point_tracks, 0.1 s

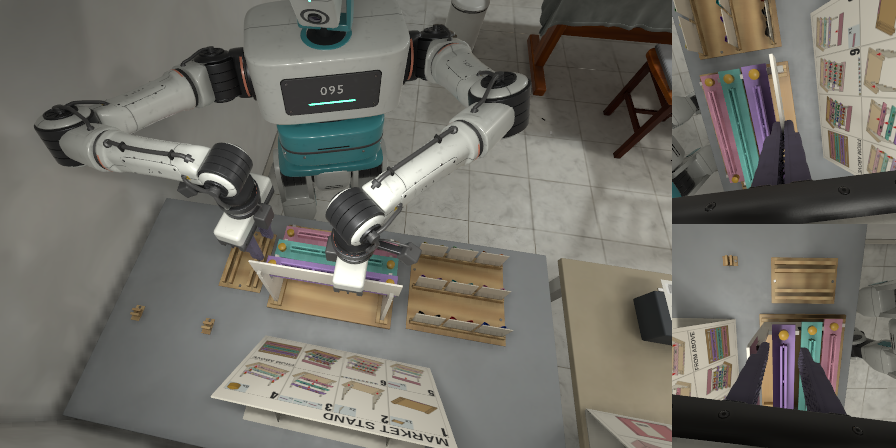R -154 42 727, 1 46 89, 31 -84 43, 40. L 36 112 688, 4 47 88, -19 87 -46, 3. Base. Camera 1730, -2 -47 -88
0: (247.7, 215.5, 0.621)
1: (255.2, 255.8, 0.714)
2: (266.9, 230.8, 0.740)
10: (353.4, 256.0, 0.582)
11: (352.1, 284.9, 0.683)
12: (354.0, 274.0, 0.693)
base: (0.000, 0.000, 0.000)

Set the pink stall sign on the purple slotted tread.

0: (247.7, 215.7, 0.621)
1: (255.3, 256.0, 0.714)
2: (266.9, 231.0, 0.740)
10: (353.5, 257.0, 0.587)
11: (352.2, 285.1, 0.688)
12: (353.9, 275.6, 0.698)
